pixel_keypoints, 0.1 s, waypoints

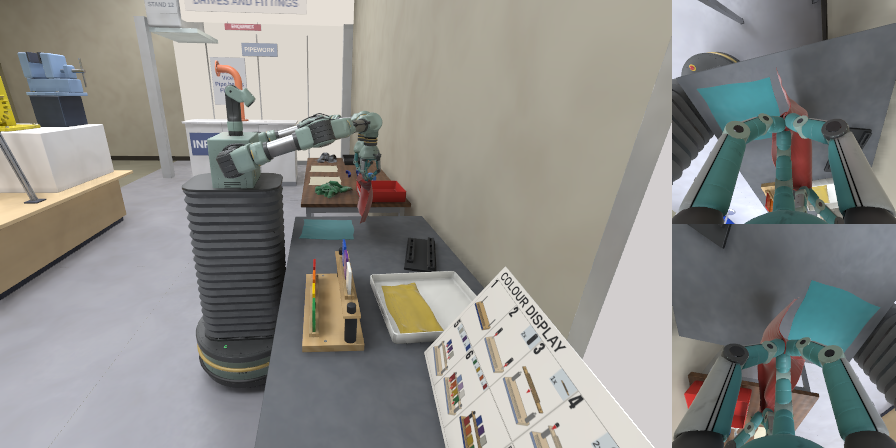R 147 -205 1475, -2 93 37, -98 -9 18, 0, tips 0 -7 144, 5 5 144, -9 4 143. L 131 -265 1627, -2 93 36, 94 -12 33, 4, tips 0 10 145, 4 -4 143, -12 -7 144. Base. Camera 617, 1 -93 -37

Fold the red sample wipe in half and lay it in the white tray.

R532379493534419492527419494t500514492i483487487m517491488 L526372493525408492524409495t500485492i484510489m519511488 B500501500
